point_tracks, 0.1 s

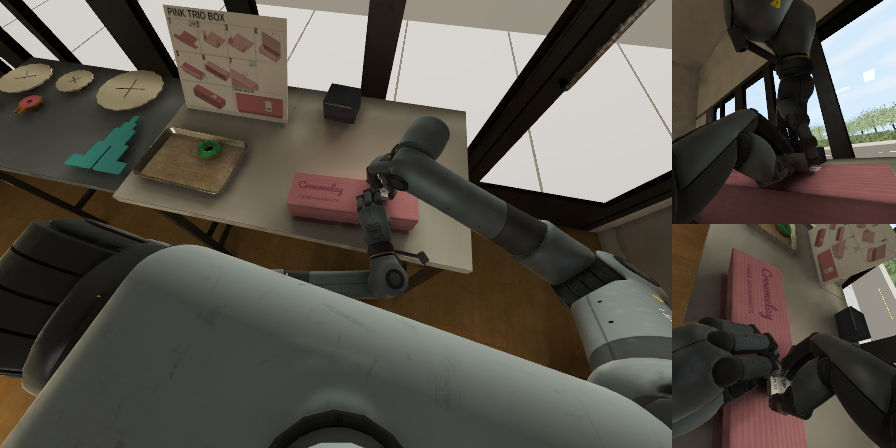R 133 -92 626, 26 54 80, -62 -54 56, 29, tips 17 22 124, 25 65 123, 6 70 125, -15 71 121. L 110 -69 611, 11 -61 79, 43 74 51, 6, tips 16 -36 124, 25 -60 125, 6 -58 123, -13 -56 122. Base. Head 19 64. Camera 613, 0 -44 -90
0: (378.6, 156.2, 0.530)
1: (389.7, 193.9, 0.612)
2: (376.6, 185.7, 0.640)
3: (0.017, 0.022, 0.124)
4: (0.025, 0.065, 0.123)
5: (0.006, 0.070, 0.125)
6: (-0.015, 0.071, 0.121)
10: (377.5, 224.6, 0.517)
11: (377.5, 201.3, 0.618)
12: (374.2, 193.5, 0.605)
13: (0.016, -0.036, 0.124)
14: (0.025, -0.060, 0.125)
15: (0.006, -0.058, 0.123)
16: (-0.013, -0.056, 0.122)
base: (0.000, 0.000, 0.000)
head: (0.329, 1.119)

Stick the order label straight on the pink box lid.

0: (378.4, 161.0, 0.542)
1: (391.5, 198.5, 0.619)
2: (376.2, 189.3, 0.653)
4: (0.026, 0.082, 0.127)
5: (0.006, 0.070, 0.124)
10: (377.2, 222.9, 0.516)
11: (378.8, 203.3, 0.623)
12: (372.3, 188.1, 0.597)
13: (0.017, -0.021, 0.123)
14: (0.026, -0.072, 0.125)
15: (0.006, -0.071, 0.125)
16: (-0.014, -0.066, 0.121)
base: (0.000, 0.000, 0.001)
